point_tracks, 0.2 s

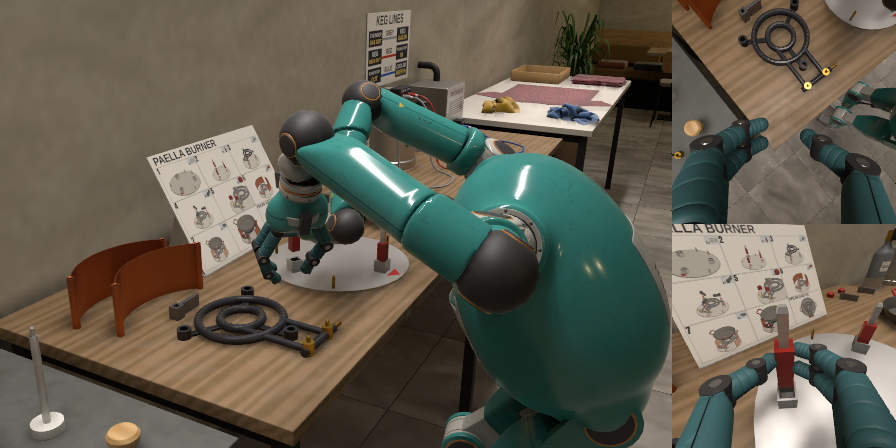R -91 13 1520, -47 3 88, 87 -16 47, 13, tips 0 -15 144, 12 16 146, -12 16 146. L -70 66 1018, -14 76 63, 94 -11 33, 34, tips 0 26 146, 12 -25 146, -12 -25 147. Base. Camera 650, 1 -94 -34
0: (319.0, 227.1, 1.414)
1: (288.6, 229.8, 1.512)
2: (301.7, 227.5, 1.528)
3: (0.000, -0.015, 0.144)
4: (0.012, 0.016, 0.146)
5: (-0.012, 0.016, 0.146)
10: (297.1, 205.3, 0.942)
11: (306.1, 264.2, 1.027)
12: (272.1, 268.8, 1.009)
13: (0.000, 0.026, 0.146)
14: (0.012, -0.025, 0.146)
15: (-0.012, -0.025, 0.147)
base: (0.000, 0.000, 0.000)

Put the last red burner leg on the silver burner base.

0: (319.5, 231.2, 1.418)
1: (291.3, 233.0, 1.518)
2: (299.1, 231.6, 1.528)
3: (0.000, 0.014, 0.129)
4: (0.012, -0.009, 0.134)
5: (-0.012, -0.008, 0.135)
10: (297.1, 205.3, 0.942)
11: (306.2, 264.1, 1.027)
12: (272.0, 268.8, 1.009)
13: (0.000, 0.027, 0.146)
